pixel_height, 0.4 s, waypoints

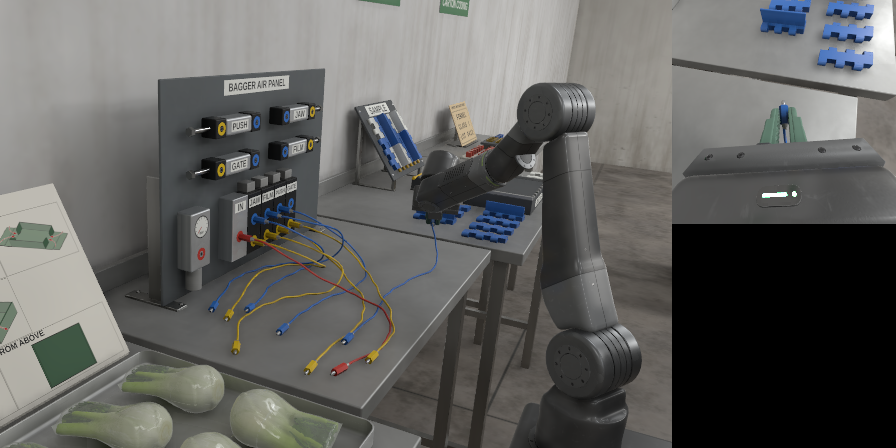R 276 455 1592, 10 71 70, 99 0 -15, 12. Base. Camera 538, 2 29 96, 100 -6 0

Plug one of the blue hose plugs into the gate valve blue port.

R393203129500447499488 B500500500
